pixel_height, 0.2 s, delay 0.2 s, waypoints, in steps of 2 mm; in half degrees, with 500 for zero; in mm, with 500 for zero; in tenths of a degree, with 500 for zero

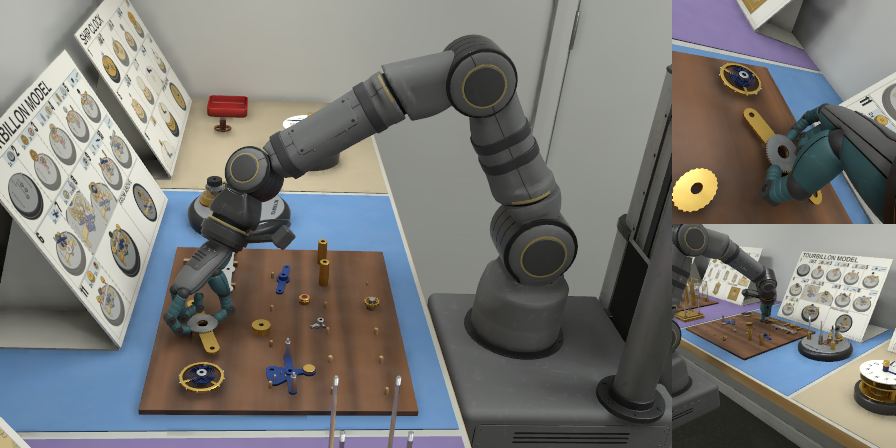R -138 614 824, 10 99 -12, -79 0 -61, 21, tips 14 16 90, 14 62 91, 5 37 56. Base. Camera 1477, 3 47 88, 100 -6 0

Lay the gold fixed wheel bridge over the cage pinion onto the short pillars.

R201313444500500500486t500504499i500496499m500501497 B500500500
